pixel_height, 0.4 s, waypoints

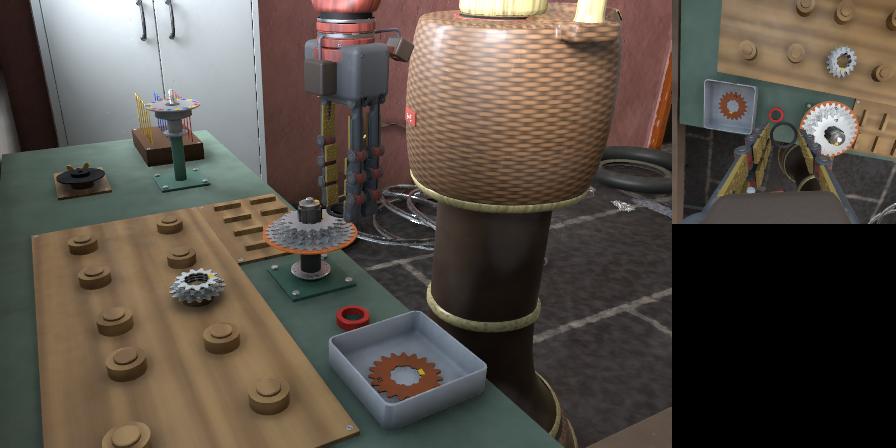R 11 259 657, 0 100 -1, -64 1 77, 44. Camera 421, 0 41 91, 100 0 0

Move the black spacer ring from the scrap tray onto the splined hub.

R310170163501500500499
